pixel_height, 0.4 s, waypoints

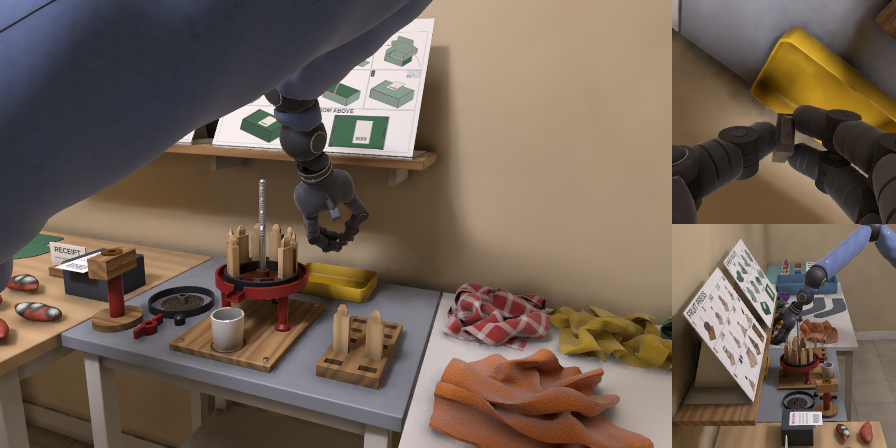R 18 242 880, 27 78 57, -92 38 -8, 7, tips 0 -15 176, 15 15 178, -15 14 178. Base. Camera 395, 1 24 97, 100 -3 0

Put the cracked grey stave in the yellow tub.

R347256089524534540493t500513494i500490496m500488495 B500500500
